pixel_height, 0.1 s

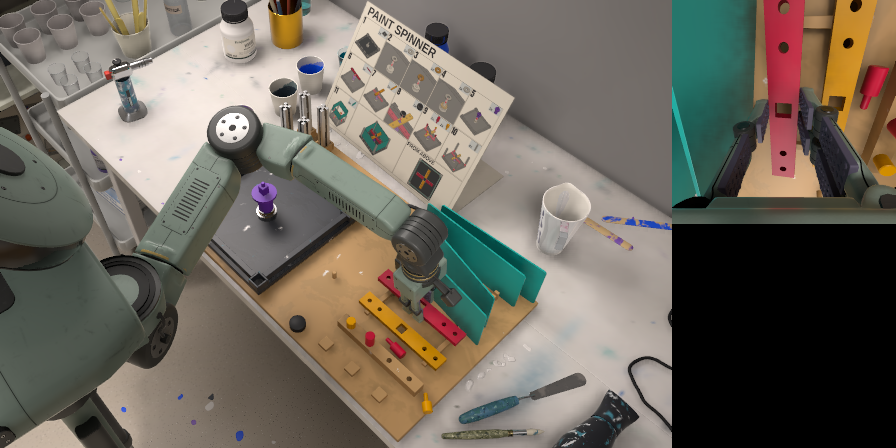R 152 1135 676, 10 99 10, -72 14 -68, 30. Camera 1195, -1 80 61, 100 1 0

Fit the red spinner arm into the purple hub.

R409288084500500500491
